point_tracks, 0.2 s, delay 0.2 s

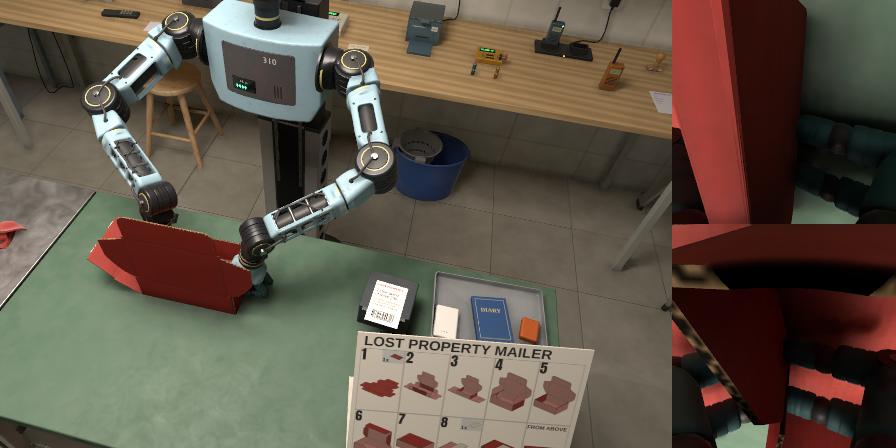R -444 117 1291, -18 79 58, 97 24 -4, 0, tips 19 -7 108, 19 6 108, -19 6 105, -19 -8 107. L -233 163 1279, -28 61 74, 94 34 7, 5, tips 19 13 106, 19 -8 104, -19 -8 105, -19 12 105. Base. Camera 1882, 5 -67 -74
0: (158.0, 232.0, 1.222)
1: (155.5, 268.2, 1.292)
2: (163.0, 270.2, 1.291)
3: (0.019, -0.007, 0.108)
4: (0.019, 0.006, 0.108)
5: (-0.019, 0.006, 0.105)
6: (-0.019, -0.008, 0.107)
10: (249.3, 261.8, 1.190)
11: (246.8, 289.9, 1.280)
12: (237.4, 286.6, 1.278)
13: (0.019, 0.013, 0.106)
14: (0.019, -0.008, 0.104)
15: (-0.019, -0.008, 0.105)
16: (-0.019, 0.012, 0.105)
base: (0.000, 0.000, 0.000)

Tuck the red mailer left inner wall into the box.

0: (158.9, 232.5, 1.222)
1: (156.0, 268.5, 1.293)
2: (163.7, 270.5, 1.292)
3: (0.019, 0.002, 0.100)
4: (0.019, -0.008, 0.096)
5: (-0.019, -0.009, 0.091)
6: (-0.019, 0.009, 0.091)
10: (240.6, 259.9, 1.192)
11: (246.8, 289.9, 1.280)
12: (239.1, 288.1, 1.282)
13: (0.019, 0.007, 0.101)
14: (0.019, -0.001, 0.097)
15: (-0.019, -0.001, 0.097)
16: (-0.019, 0.002, 0.098)
